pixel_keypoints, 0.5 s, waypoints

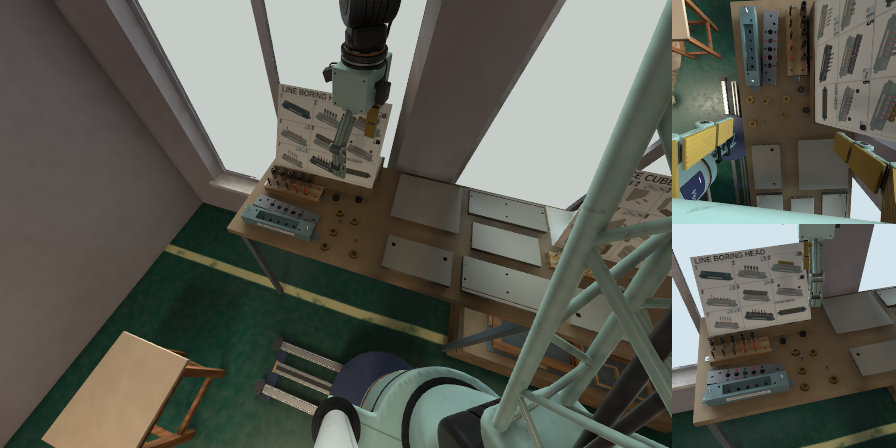R 55 -194 676, 0 55 84, 49 -73 47, 175. Base. Camera 781, 0 -55 -84

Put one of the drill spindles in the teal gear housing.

R490346613481417629501382569 B500500500
